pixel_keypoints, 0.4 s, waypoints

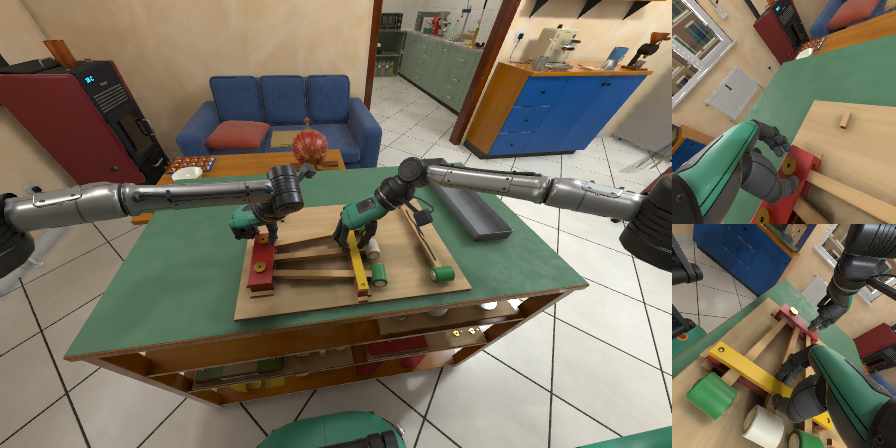R 44 53 556, -7 71 70, -99 5 -16, 18, tips 15 30 124, 24 63 125, 6 63 125, -10 43 56, -22 42 51. L -181 31 548, -5 68 73, 89 36 -27, 37, tips 15 -21 124, 24 -72 125, 6 -73 125, -10 -40 66, -21 -39 60. Base. Head -8 37. Camera 485, 2 -71 -71

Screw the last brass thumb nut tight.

R524477503521531500512531504t501508498i499495499m500496499r500500500l501499501 L416461518439515538413523477t500500500m500500500r500500500l500500500 B500500500
